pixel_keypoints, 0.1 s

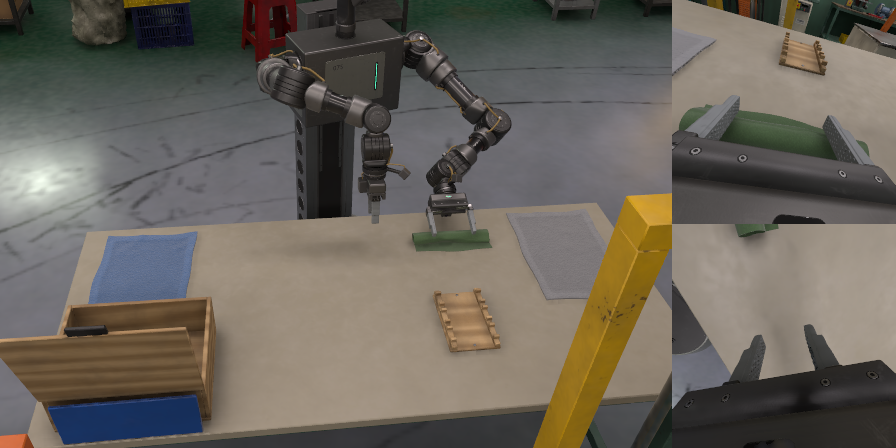R 108 -28 1853, 0 87 49, 11 48 -87, 51. L 349 20 1910, 10 84 -53, -99 6 -9, 109. Base. Camera 1259, 1 -78 -63

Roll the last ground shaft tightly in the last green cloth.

R537427500 L607458505594508504636505504 B500500500
